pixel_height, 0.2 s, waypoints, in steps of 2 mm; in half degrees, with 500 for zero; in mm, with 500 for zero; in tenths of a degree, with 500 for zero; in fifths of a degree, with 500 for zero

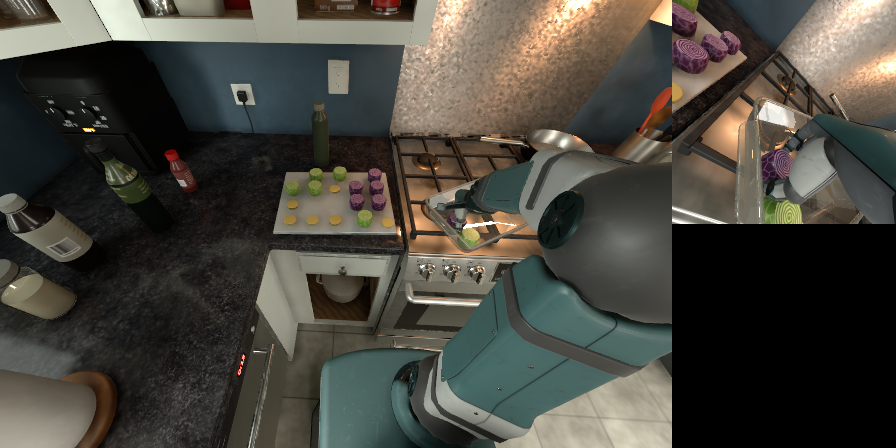R 347 541 468, 10 99 -3, 27 0 96, 24, tips 15 19 124, 15 72 125, 6 44 64. Base. Head 0 50. Camera 1539, 0 77 64, 100 0 0

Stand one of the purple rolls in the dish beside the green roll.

R454221495500500500485t500502500i500498500m500500500 B500500500
